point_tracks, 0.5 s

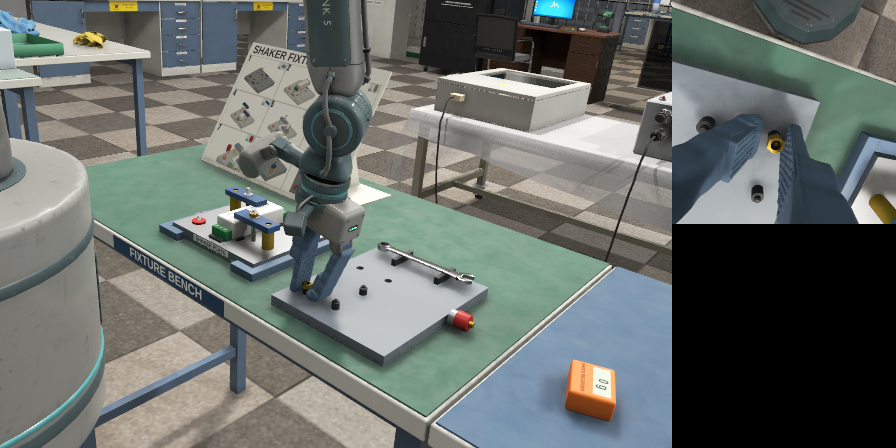R -46 84 875, -20 85 49, -72 -46 51, 20. Base. Camera 450, 7 -92 -39
0: (318.1, 209.2, 0.816)
1: (312.4, 289.2, 0.865)
2: (292.9, 274.8, 0.885)
base: (0.000, 0.000, 0.000)

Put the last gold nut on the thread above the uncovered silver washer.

0: (317.8, 209.3, 0.816)
1: (309.9, 287.6, 0.867)
2: (294.8, 276.5, 0.883)
